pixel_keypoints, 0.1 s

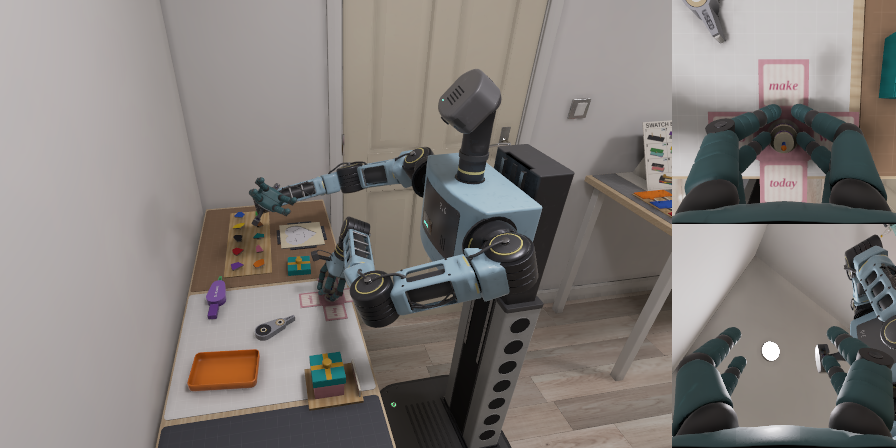R -172 -78 1159, 30 -2 -95, 83 50 25, 89, tips 19 -53 131, 19 53 131, -19 53 131, -19 -53 131. L -29 201 1236, -37 82 43, -16 -51 85, 9, tips 19 15 129, 19 -11 127, -19 -22 131, -19 22 131. Base. Camera 841, -1 -85 -52

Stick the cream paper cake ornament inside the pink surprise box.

R432462500420441499456473501t500500500i500500500m500500500r500500500 L504552501489596498490603504t500500500i500500500m500512496r500489496 B500500500
